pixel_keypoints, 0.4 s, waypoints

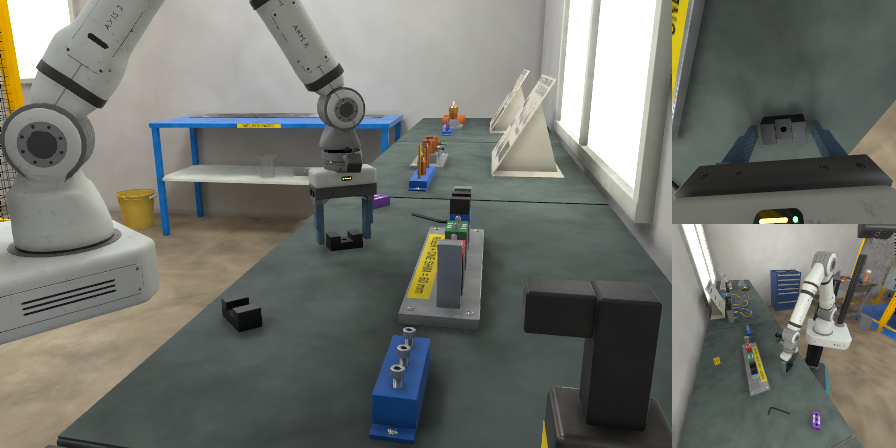R 14 18 1042, 3 96 28, -96 11 -28, 76. Base. Camera 323, -2 -96 -27

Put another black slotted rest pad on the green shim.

R505422502525516498489522506 B500500500
